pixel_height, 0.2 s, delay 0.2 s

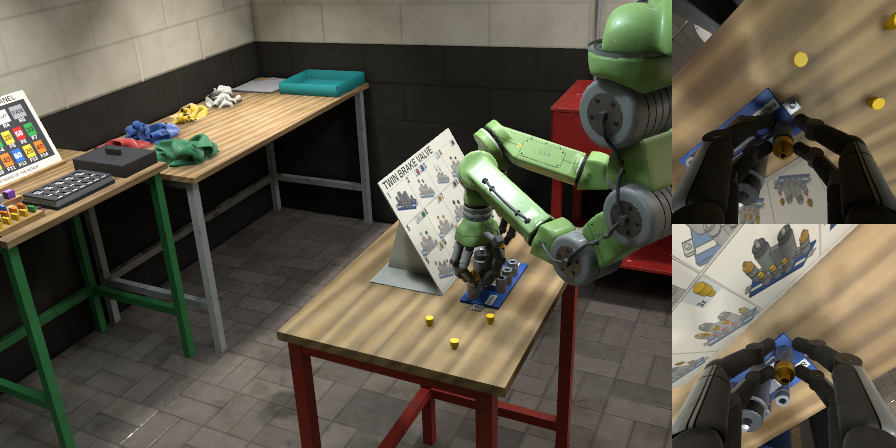R 319 814 1645, 1 100 0, 94 -1 35, 17, tips 18 -17 147, 18 17 147, -18 19 147, -18 -19 148. L 245 815 1457, -1 100 0, -93 -1 -36, 21, tips 19 18 146, 18 -19 146, -18 -20 147, -18 19 147. Base. Camera 882, -4 41 91, 100 9 0

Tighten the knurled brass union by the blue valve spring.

R499237068500577501483t500523487i500466481m500461477r500539476 L471277068500576499479t500484494i500522491m500524490r500477490 B500500500
